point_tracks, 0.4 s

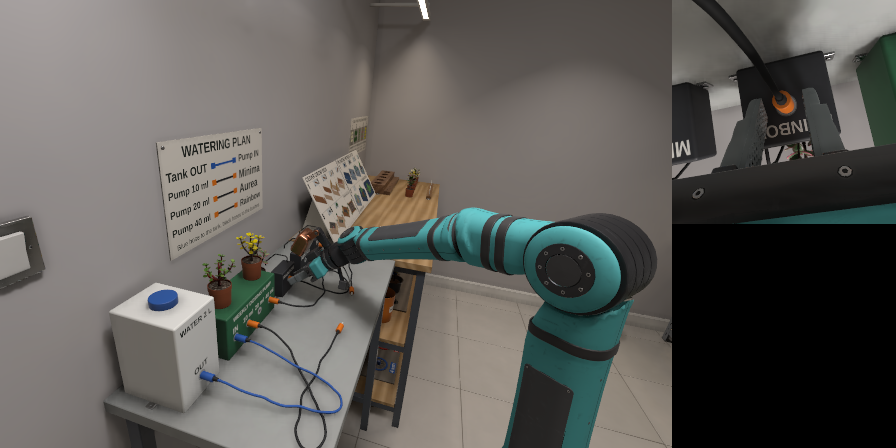R -121 159 1022, -79 46 41, -29 32 -90, 32. Camera 1420, 6 -93 -35
0: (325.7, 259.7, 0.972)
1: (298.0, 272.2, 1.046)
2: (291.0, 280.3, 0.998)

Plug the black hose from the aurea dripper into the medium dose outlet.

0: (333.7, 254.0, 0.964)
1: (304.7, 267.5, 1.035)
2: (298.5, 275.5, 0.987)
